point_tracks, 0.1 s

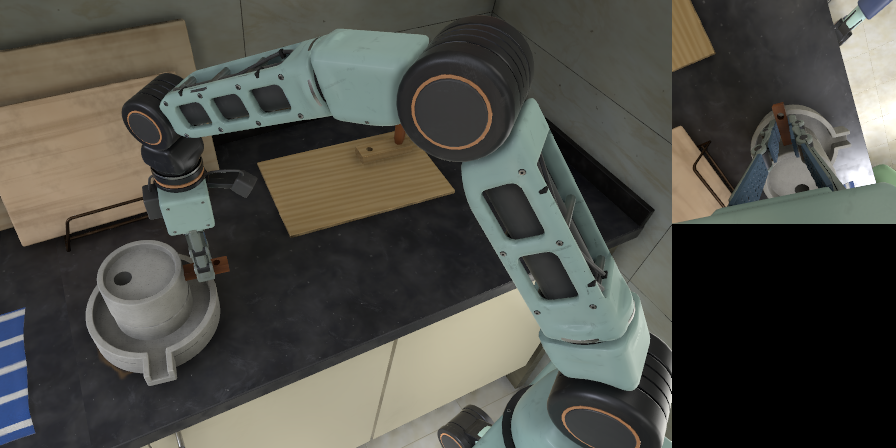R -203 60 815, -2 67 74, 30 71 -63, 17. Base. Camera 771, 4 -67 -74
0: (187.8, 207.9, 0.726)
1: (200.6, 253.2, 0.827)
2: (204.0, 271.4, 0.803)
base: (0.000, 0.000, 0.000)

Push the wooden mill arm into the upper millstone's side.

0: (187.6, 208.1, 0.724)
1: (199.2, 255.7, 0.822)
2: (201.7, 269.6, 0.804)
